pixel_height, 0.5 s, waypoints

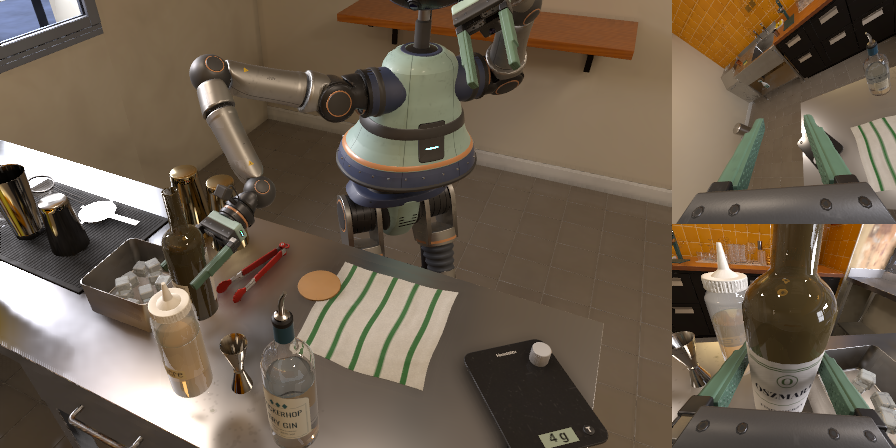R -303 671 727, -58 28 -76, -79 1 61, 76. L 222 291 741, 1 47 -88, -78 56 28, 52. Camera 821, -1 61 79, 100 2 0

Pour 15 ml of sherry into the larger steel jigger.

R186269157506504504490 L492068530
